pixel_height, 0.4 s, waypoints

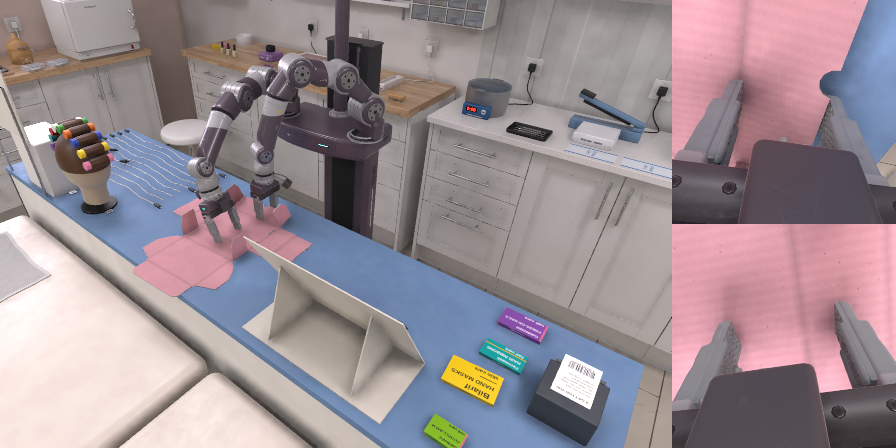R -338 842 1168, 29 94 -19, -56 0 -83, 78. L -227 841 1295, 0 100 0, 56 1 83, 64. Base. Camera 860, 1 57 82, 100 -2 0

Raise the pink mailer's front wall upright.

R227233011500500500501 L264210027500500500500 B500500500
